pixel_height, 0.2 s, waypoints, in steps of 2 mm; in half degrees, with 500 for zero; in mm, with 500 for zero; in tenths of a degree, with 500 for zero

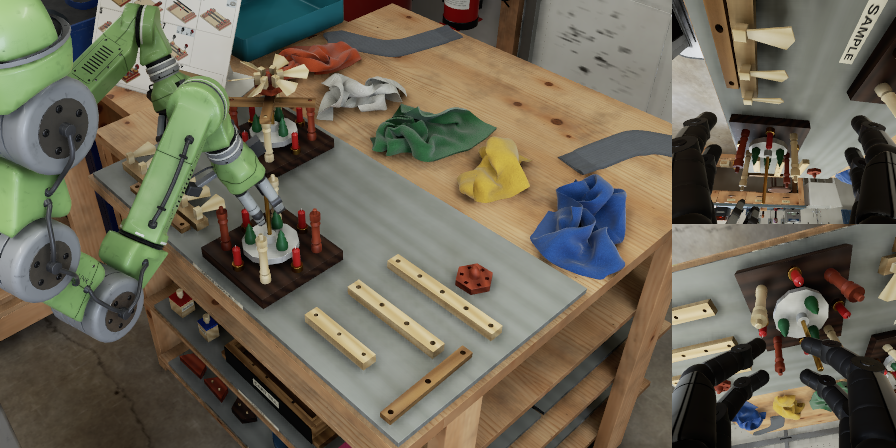R -148 836 1054, 27 93 26, -52 -9 85, 33, tips 19 -25 146, 18 25 146, -18 24 147, -18 -24 147. L -287 877 1290, 37 87 -34, 67 0 74, 126, tips 18 74 147, 18 -74 147, -18 -74 147, -18 74 147. Base. Camera 1885, -2 64 77, 100 2 0

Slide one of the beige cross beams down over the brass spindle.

R309233525491494507499t500499500i500500500m500499500r500500500 L200146504500500500500t500500500r500500500 B501500500
